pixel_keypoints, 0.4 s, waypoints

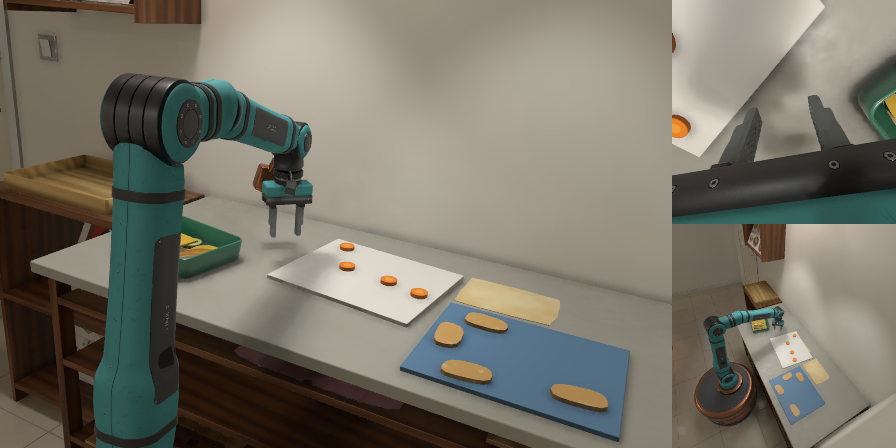R -122 16 1485, -8 94 33, -93 6 -37, 51. Camera 600, 7 -94 -33

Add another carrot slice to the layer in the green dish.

R517451477527522478500526478
